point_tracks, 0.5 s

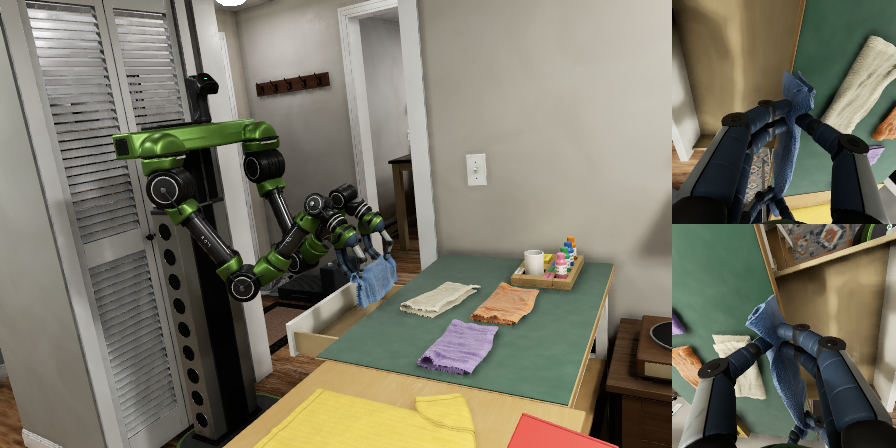R 56 151 1567, 26 96 9, -69 12 71, 2, tips 0 -19 144, 12 0 145, -12 0 145. L 146 109 1705, 28 95 12, 84 -18 -51, 1, tips 0 18 144, 12 0 145, -12 1 145. Base. Camera 1437, -12 -97 -22
0: (343.1, 234.8, 1.557)
1: (356.1, 272.8, 1.559)
2: (350.8, 273.2, 1.575)
3: (0.000, -0.019, 0.144)
4: (0.012, 0.000, 0.145)
5: (-0.012, 0.000, 0.145)
10: (369.3, 221.3, 1.690)
11: (382.1, 255.6, 1.699)
12: (376.5, 256.6, 1.710)
13: (0.000, 0.018, 0.144)
14: (0.012, 0.000, 0.145)
15: (-0.012, 0.001, 0.145)
base: (0.000, 0.000, 0.000)

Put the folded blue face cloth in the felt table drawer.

0: (341.1, 242.6, 1.569)
1: (353.8, 280.3, 1.572)
2: (349.1, 280.6, 1.586)
3: (0.000, -0.002, 0.136)
4: (0.012, -0.012, 0.138)
5: (-0.012, -0.013, 0.138)
10: (367.3, 228.7, 1.701)
11: (379.9, 262.8, 1.711)
12: (374.5, 263.6, 1.721)
13: (0.000, 0.000, 0.136)
14: (0.012, 0.012, 0.139)
15: (-0.012, 0.014, 0.138)
